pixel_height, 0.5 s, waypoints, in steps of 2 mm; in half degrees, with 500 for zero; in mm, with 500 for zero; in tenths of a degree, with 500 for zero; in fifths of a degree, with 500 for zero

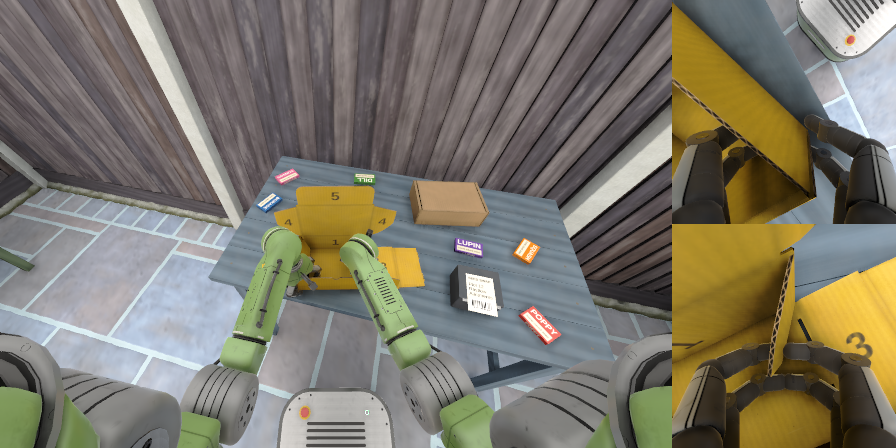R 77 764 438, 8 90 43, 92 10 -38, 0, tips 19 -8 131, 18 7 128, -18 5 128, -18 -5 128. L -102 753 356, 11 99 10, -73 15 -67, 37, tips 19 29 142, 18 -24 140, -18 -34 143, -18 25 142. Base. Head 0 52. Camera 1553, 0 79 62, 100 0 0

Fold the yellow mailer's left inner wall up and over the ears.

R358263388499499499500t500514489i500479487m500483487r500518487 L302282398499499500483t500491490i500510488m500521485r500489487 B500500500
